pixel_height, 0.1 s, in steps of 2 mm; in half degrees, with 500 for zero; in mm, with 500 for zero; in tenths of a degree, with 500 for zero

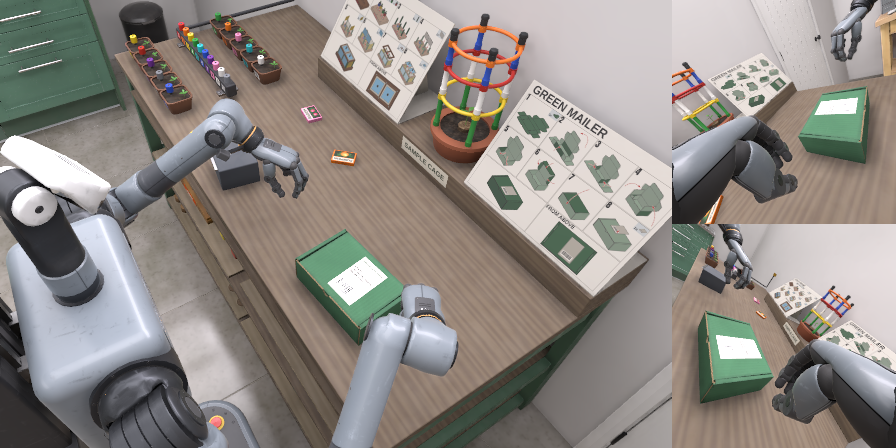R 157 851 507, 3 97 23, 13 -23 96, 8, tips 17 35 123, 25 60 124, 6 59 124, -13 40 67. L -96 868 857, 17 97 -20, -98 18 6, 18, tips 17 -29 124, 25 -64 124, 6 -64 125, -13 -40 66. Base. Camera 1819, 2 75 66, 100 -2 0

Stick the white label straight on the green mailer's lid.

R413321484502503500501t500500500i500500500m500501500r500500500 L287190475500500500501t500500500i500500500m500500500r500500500
